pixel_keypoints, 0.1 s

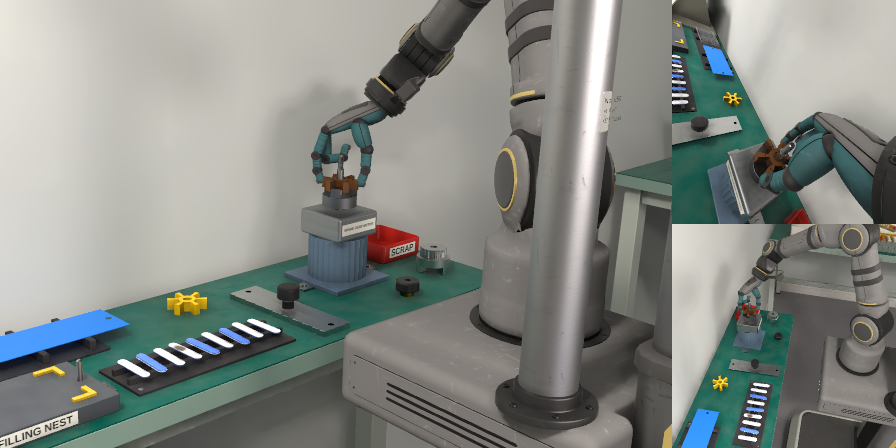R 6 -66 1347, -8 99 8, -98 -9 20, 31, tips 13 9 105, 13 68 105, 5 36 57. Base. Camera 1264, 3 -96 -28

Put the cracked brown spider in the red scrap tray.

R511283497515411498491409496t501518498i502483497m500500498 B500500500
